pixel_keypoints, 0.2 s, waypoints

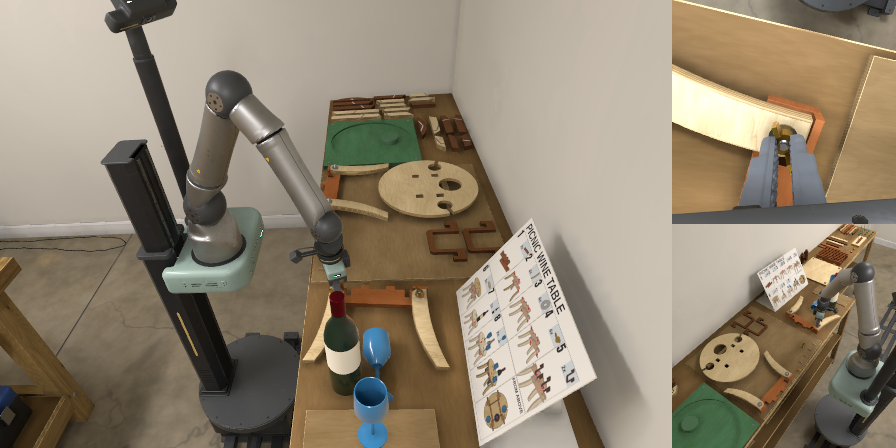R -1 166 1185, 10 72 69, -27 -65 71, 9. Base. Camera 929, -8 -78 -62

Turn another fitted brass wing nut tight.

R494546505497599501500583506 B500500500
